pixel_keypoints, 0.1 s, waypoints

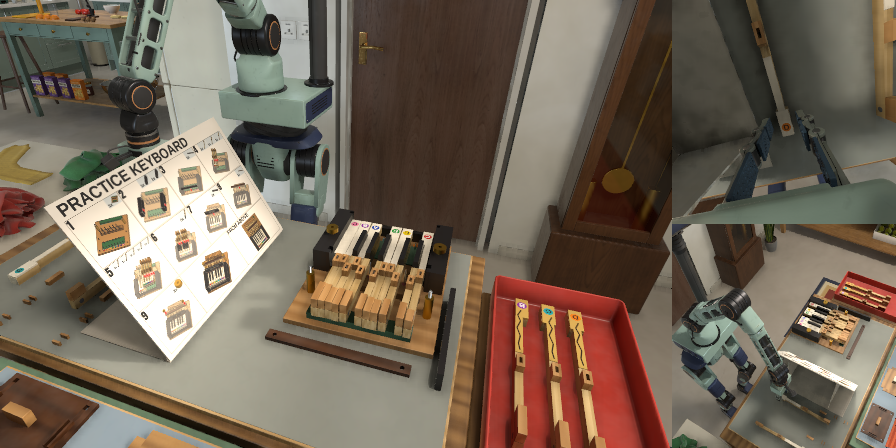R -400 -17 987, 0 85 53, -94 -19 29, 42. Base. Camera 579, 0 -84 -54

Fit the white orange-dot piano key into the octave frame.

R318427510339500509318493508 B500501500
